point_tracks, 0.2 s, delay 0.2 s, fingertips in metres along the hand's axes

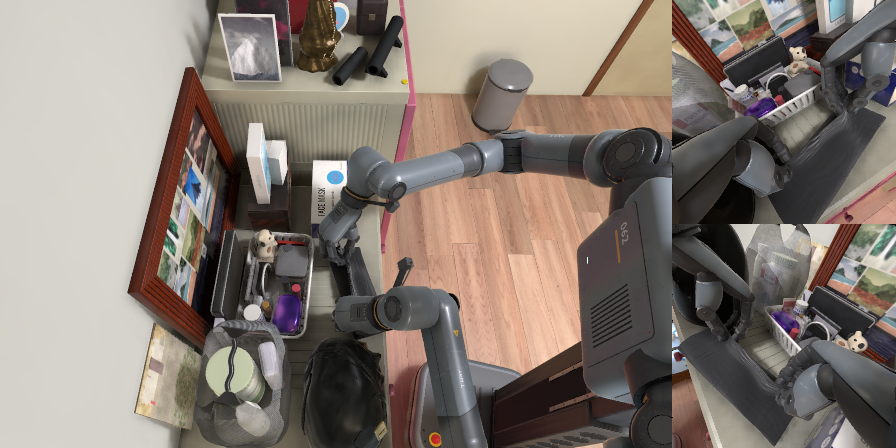R 20 73 1020, 18 69 71, -87 45 -22, 0, tips 17 43 121, 25 59 124, 6 60 125, -13 54 121. L 44 192 949, 13 35 93, 99 0 -14, 0, tips 17 -43 121, 25 -60 125, 6 -59 124, -13 -55 121. Camera 2058, 2 -51 -86
0: (334.3, 218.4, 0.935)
1: (347.5, 252.6, 1.022)
2: (339.8, 256.7, 1.018)
3 thumb: (0.017, 0.043, 0.121)
4 index: (0.025, 0.059, 0.124)
5 middle: (0.006, 0.060, 0.125)
6 ring: (-0.013, 0.054, 0.121)
10: (350.5, 303.1, 0.838)
11: (360.6, 313.4, 0.948)
12: (351.2, 313.2, 0.950)
13 thumb: (0.017, -0.043, 0.121)
14 index: (0.025, -0.060, 0.125)
15 middle: (0.006, -0.059, 0.124)
16 ring: (-0.013, -0.055, 0.121)

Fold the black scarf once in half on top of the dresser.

0: (344.1, 215.5, 0.936)
1: (347.3, 251.0, 1.026)
2: (334.0, 256.6, 1.012)
3 thumb: (0.017, 0.028, 0.124)
4 index: (0.025, 0.064, 0.125)
5 middle: (0.006, 0.064, 0.124)
6 ring: (-0.014, 0.064, 0.121)
10: (359.8, 300.8, 0.837)
11: (357.2, 314.1, 0.948)
12: (346.0, 312.7, 0.947)
13 thumb: (0.017, -0.034, 0.123)
14 index: (0.025, -0.061, 0.124)
15 middle: (0.006, -0.062, 0.124)
16 ring: (-0.014, -0.062, 0.121)
